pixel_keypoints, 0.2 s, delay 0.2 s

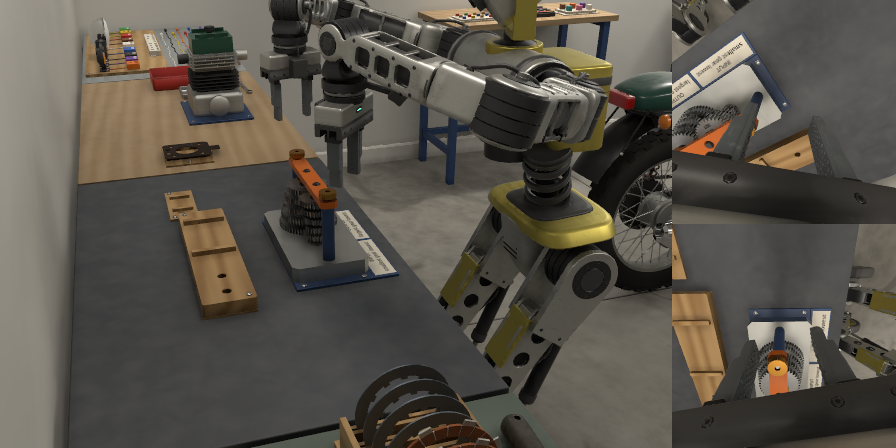R -87 -225 1500, 1 91 42, 87 -21 44, 52. L 15 -82 1189, 1 91 42, -46 38 -80, 52. Base. Camera 648, -1 -91 -42

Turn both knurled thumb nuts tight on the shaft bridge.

done
